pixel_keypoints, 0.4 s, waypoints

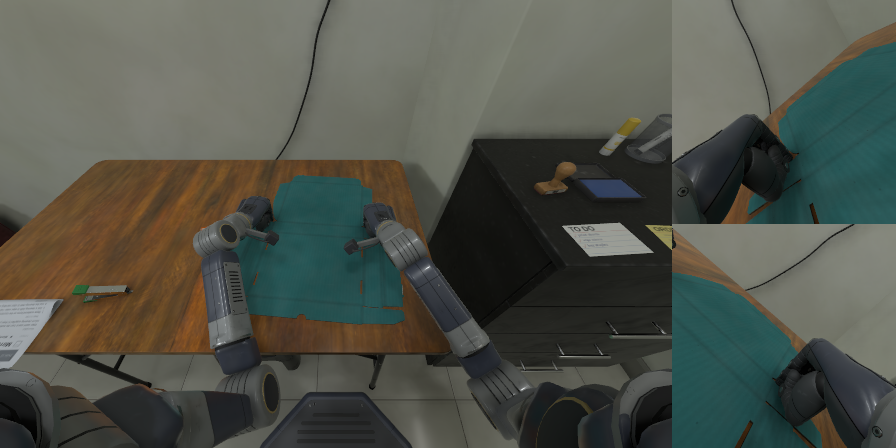R 91 4 718, -7 28 96, -16 -95 27, 0, tips 21 44 80, 17 48 125, 7 43 75, -10 40 66, -22 39 60. L -199 -15 734, 7 28 96, -16 95 -26, 0, tips 21 -44 80, 17 -48 125, 6 -44 75, -10 -40 66, -23 -39 60. Base. Head 0 48. Camera 548, 0 -67 -75

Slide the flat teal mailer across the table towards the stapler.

R531501451522525457521515458t500500500i501498500m500500500r500500500l500499501 L403492443421517450422507451t500500500i501500500m499500501r500500501l500500500 E499500
